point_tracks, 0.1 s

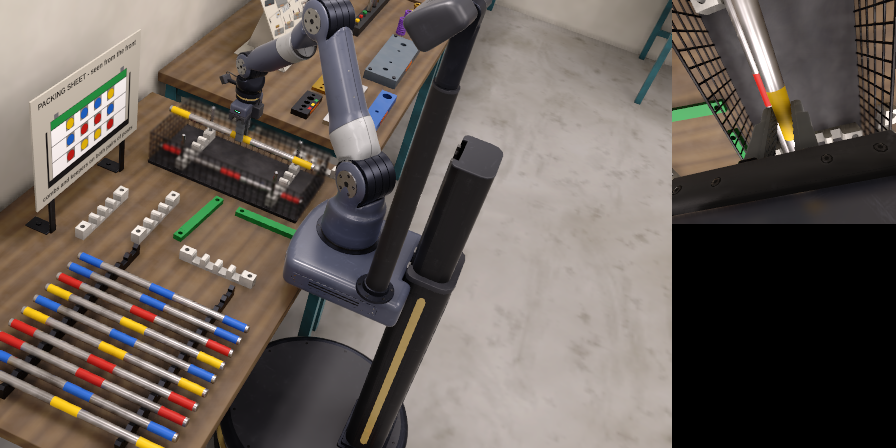R -261 -247 2064, -21 74 64, 34 -55 76, 19. Base. Camera 2137, 21 -74 -64
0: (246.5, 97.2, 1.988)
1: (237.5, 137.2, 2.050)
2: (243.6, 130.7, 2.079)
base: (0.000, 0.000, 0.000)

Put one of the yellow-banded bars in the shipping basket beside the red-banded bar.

0: (244.9, 107.2, 2.008)
1: (237.4, 144.9, 2.077)
2: (240.6, 141.5, 2.092)
